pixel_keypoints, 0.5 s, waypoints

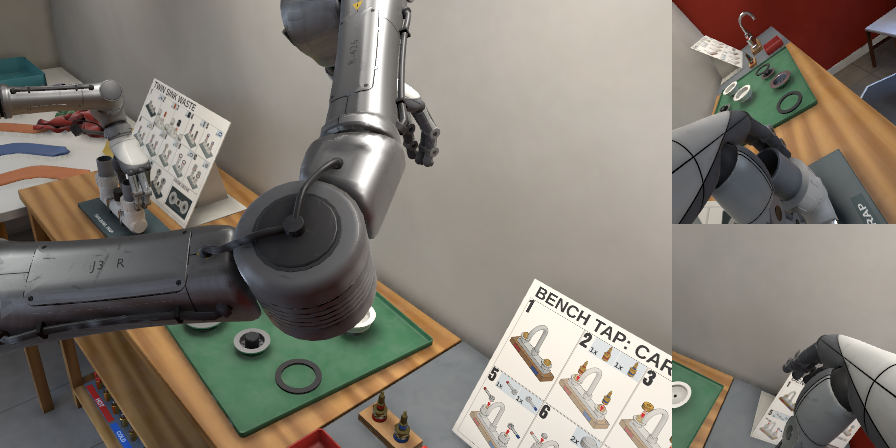R 61 -90 844, -5 86 51, 88 -20 42, 104, tips 9 -10 133, 25 112 135, 7 113 135, -11 113 131. L -499 -65 1490, -6 85 52, -70 -40 59, 62, tips 12 -12 134, 26 -90 136, 7 -90 136, -12 -46 64. Base. Camera 843, 5 -86 -51

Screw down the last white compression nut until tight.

R552276499505413500580393499 L291393500282458484312462515t500499500i500502500m500502500r501502507 B500500500
